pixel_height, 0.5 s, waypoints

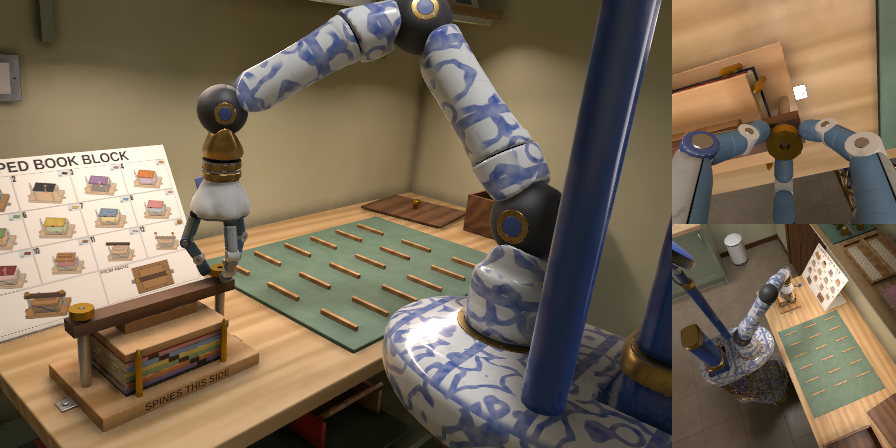R -159 364 859, 0 100 1, 100 0 2, 30, tips 0 -23 147, 20 12 147, -20 11 147. Base. Camera 508, 2 31 95, 100 -8 0

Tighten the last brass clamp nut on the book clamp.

R219267144500523500482t500511496i485492493m513493494 B500500500
